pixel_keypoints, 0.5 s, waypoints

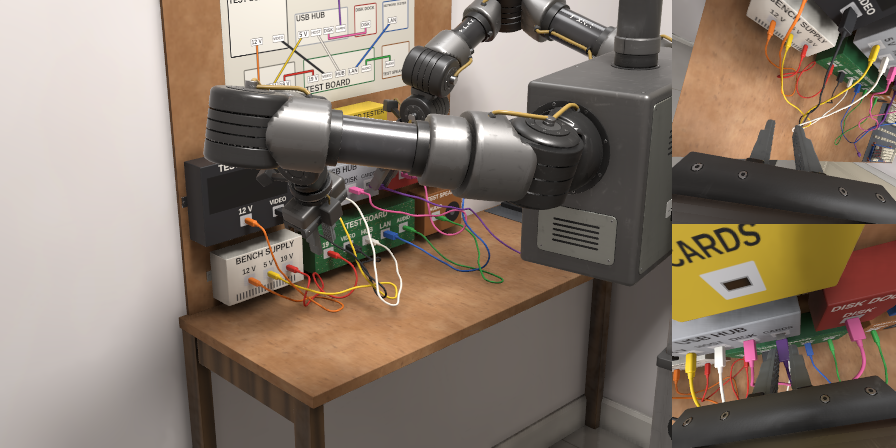R 89 -85 1925, -36 62 70, 75 -24 61, 15. L -23 28 1643, 12 65 75, 61 -64 46, 26. Base. Camera 780, -2 -94 -35

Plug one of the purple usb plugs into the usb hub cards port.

R562374506533437507543432504 L476452500 B500500500
